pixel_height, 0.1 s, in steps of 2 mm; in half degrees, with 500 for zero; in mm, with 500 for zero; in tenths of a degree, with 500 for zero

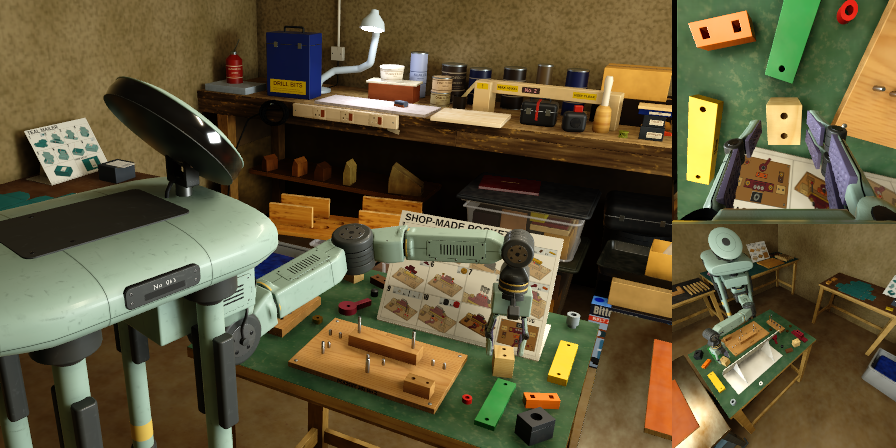R 405 784 1258, 0 100 0, -98 0 20, 57. Base. Camera 1691, 1 36 93, 100 -2 0

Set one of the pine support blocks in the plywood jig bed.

R503352444 B500500500
